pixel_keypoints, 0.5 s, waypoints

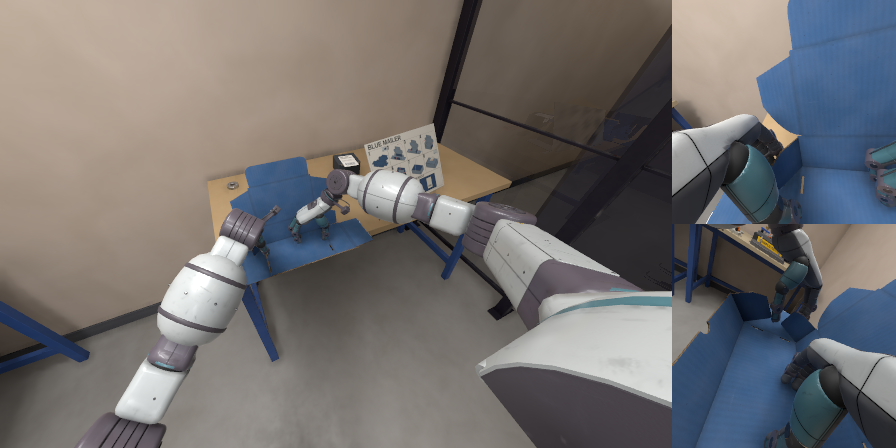R -93 49 909, -1 74 67, -100 5 -7, 75, tips 21 10 153, 30 105 154, 6 106 154. L -268 76 820, 16 56 81, 80 40 -44, 61, tips 23 -19 153, 30 -101 155, 6 -100 154. Base. Head -25 42. Camera 665, 0 -75 -67

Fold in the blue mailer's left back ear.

R473487516489522514462525513t499500500i499499501m499507502 L427493563449530553431514556t499503500i501503500m500501500 B500500500
